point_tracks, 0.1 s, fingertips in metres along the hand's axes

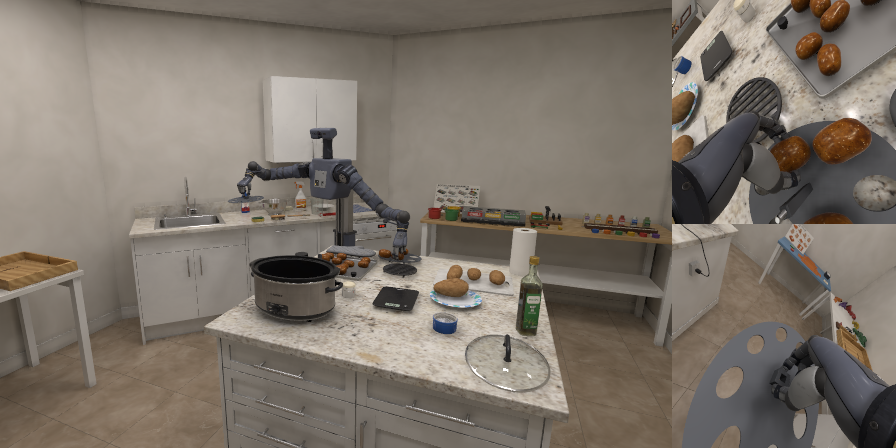R -605 -183 2643, 0 97 23, -47 20 -86, 9, tips 16 30 124, 15 62 126, 7 45 63, -10 43 56, -22 42 51. L 349 178 2231, 10 89 45, 37 -45 82, 50, tips 15 -14 125, 24 -79 125, 6 -77 126, -10 -43 56, -22 -42 51. Base. Camera 715, 0 -97 -22
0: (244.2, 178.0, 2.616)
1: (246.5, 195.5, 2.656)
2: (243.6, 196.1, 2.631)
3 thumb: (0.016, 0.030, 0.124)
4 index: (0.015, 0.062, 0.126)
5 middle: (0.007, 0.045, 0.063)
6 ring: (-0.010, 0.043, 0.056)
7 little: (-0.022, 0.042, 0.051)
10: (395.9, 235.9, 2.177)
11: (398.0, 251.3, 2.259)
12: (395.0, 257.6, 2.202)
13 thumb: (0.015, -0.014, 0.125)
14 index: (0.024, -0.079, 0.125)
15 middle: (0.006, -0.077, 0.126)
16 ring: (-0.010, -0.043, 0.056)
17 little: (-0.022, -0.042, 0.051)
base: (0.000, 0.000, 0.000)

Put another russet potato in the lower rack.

0: (244.2, 177.8, 2.616)
1: (246.1, 195.5, 2.652)
2: (244.1, 195.9, 2.635)
3 thumb: (0.020, 0.060, 0.112)
4 index: (0.022, 0.030, 0.110)
7 little: (-0.021, 0.041, 0.051)
10: (396.0, 235.9, 2.177)
11: (398.2, 250.9, 2.262)
12: (394.9, 257.9, 2.199)
13 thumb: (0.015, -0.011, 0.125)
14 index: (0.024, -0.082, 0.125)
15 middle: (0.006, -0.082, 0.126)
16 ring: (-0.010, -0.041, 0.060)
17 little: (-0.022, -0.041, 0.054)
